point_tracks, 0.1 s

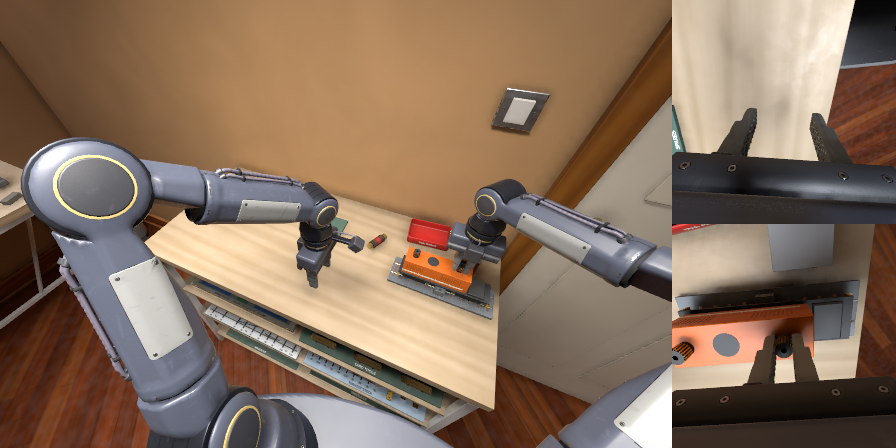R 315 108 688, 0 69 72, 90 31 -29, 16. L -39 119 672, 0 69 72, -42 65 -63, 57. Base. Camera 683, 0 -69 -72
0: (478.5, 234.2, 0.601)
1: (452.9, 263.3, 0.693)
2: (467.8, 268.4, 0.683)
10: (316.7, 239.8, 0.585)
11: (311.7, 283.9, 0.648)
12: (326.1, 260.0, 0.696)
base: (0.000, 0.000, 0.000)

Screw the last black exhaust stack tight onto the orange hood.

0: (478.6, 234.3, 0.601)
1: (454.6, 263.5, 0.693)
2: (466.3, 268.5, 0.683)
